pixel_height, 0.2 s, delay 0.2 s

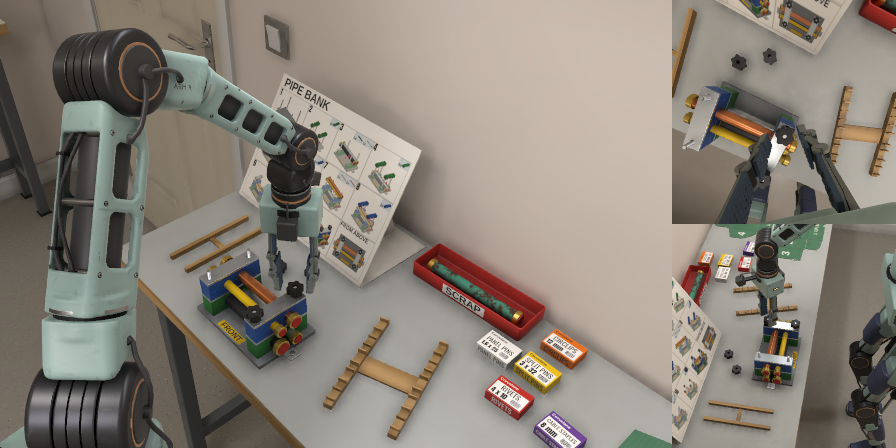R -72 843 892, -1 100 0, 99 1 -12, 45. Base. Camera 974, 0 63 78, 100 0 0

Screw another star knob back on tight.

R298250162500425500500 B500500500
